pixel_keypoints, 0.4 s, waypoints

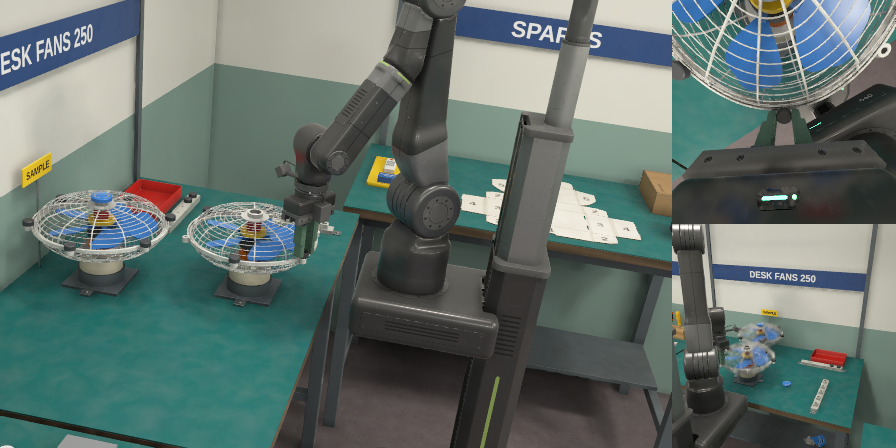R -66 52 1689, -12 91 38, 63 -23 74, 21. Base. Camera 865, 12 -91 -39

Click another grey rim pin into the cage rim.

R474462503464545507471541498 B500500500
